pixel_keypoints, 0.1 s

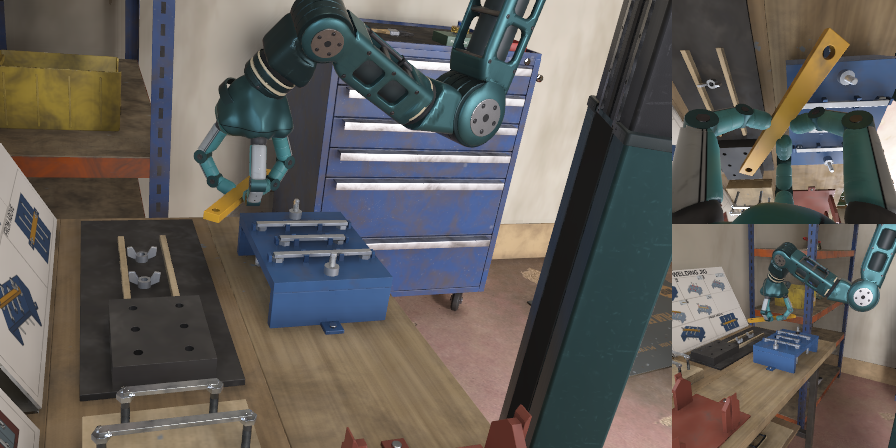R -115 -32 875, -14 91 40, 96 22 -18, 21, tips 0 -24 136, 14 8 134, -14 8 134. Base. Camera 442, 13 -91 -40

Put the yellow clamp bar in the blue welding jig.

R440332499421464495441469502t500509495i493496495m507496495 B500500500
